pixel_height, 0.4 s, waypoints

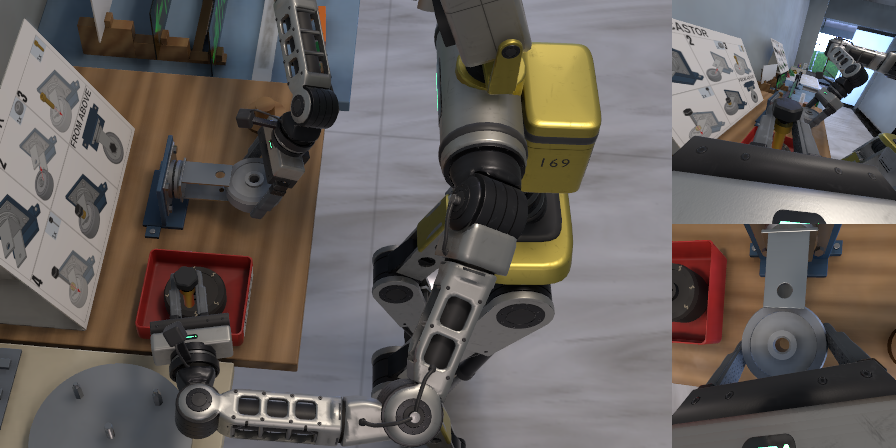R -98 1514 1144, -48 87 -9, -19 0 98, 99. L -180 1392 874, -15 0 99, 99 0 15, 23. Base. Camera 1576, 2 82 58, 100 -3 0

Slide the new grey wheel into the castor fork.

R239184062500500500471 L186281184500500500490 B500500500
